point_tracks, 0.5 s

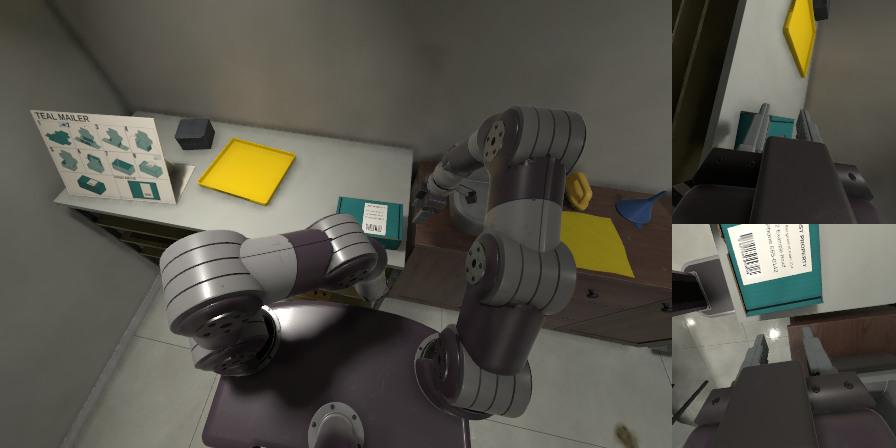R 248 -37 808, -16 48 86, 15 -85 50, 50. L -16 37 791, -44 -47 77, 7 -87 -49, 40. Base. Head 9 59. Camera 1671, 0 -52 -86
0: (436.7, 187.1, 0.705)
1: (417.3, 220.7, 0.791)
2: (417.3, 201.4, 0.826)
10: (349.0, 258.7, 0.699)
11: (330.3, 226.6, 0.776)
12: (329.1, 243.9, 0.806)
base: (0.000, 0.000, 0.000)
head: (0.152, 1.028)

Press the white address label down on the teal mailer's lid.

0: (449.0, 185.6, 0.702)
1: (427.8, 219.5, 0.787)
2: (427.2, 200.2, 0.823)
10: (348.8, 258.8, 0.698)
11: (330.0, 226.7, 0.776)
12: (328.8, 244.0, 0.805)
